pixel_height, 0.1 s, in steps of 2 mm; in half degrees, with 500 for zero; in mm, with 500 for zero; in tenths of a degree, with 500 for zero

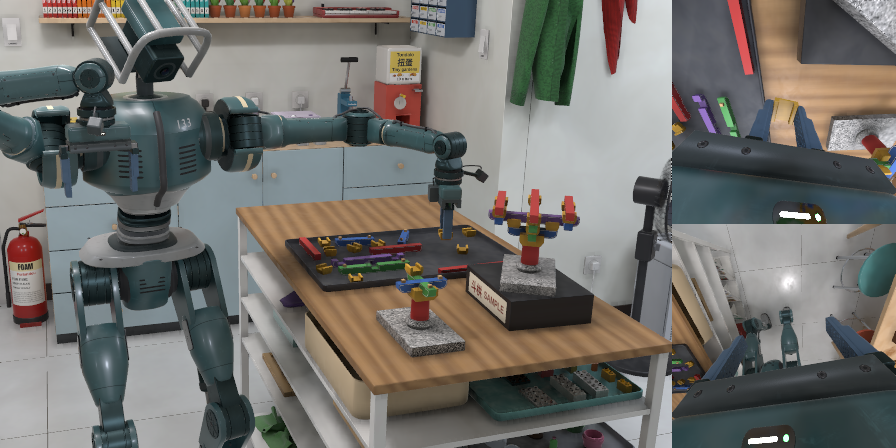R -434 408 1546, 0 100 0, -90 0 -44, 110. L 274 603 1931, 1 100 0, 4 0 -100, 30. Base. Camera 1551, 1 29 96, 100 -2 0

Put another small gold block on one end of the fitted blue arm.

R101186571 L444231481500494501495 B500500500
